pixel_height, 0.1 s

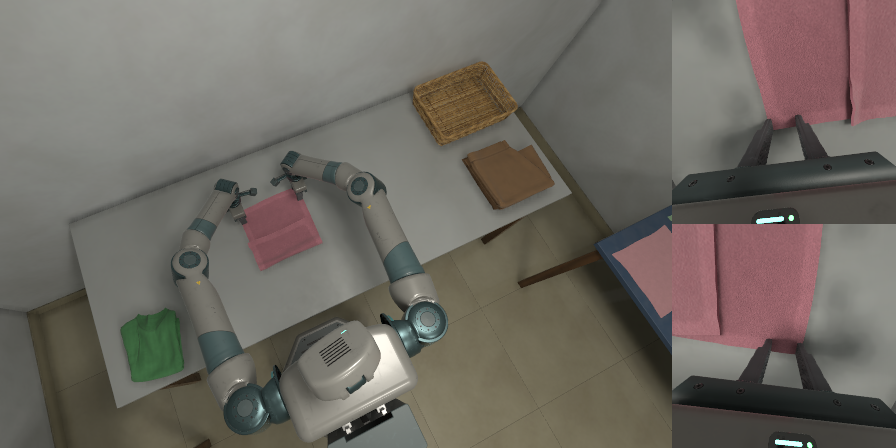R -123 1501 669, -1 100 0, -43 0 90, 45. L -348 1500 559, 0 100 0, 42 0 -91, 42. Base. Camera 1519, 3 94 33, 100 -3 0

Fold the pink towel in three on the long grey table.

R296192013501500499493 L241216013500500501496 B500500500
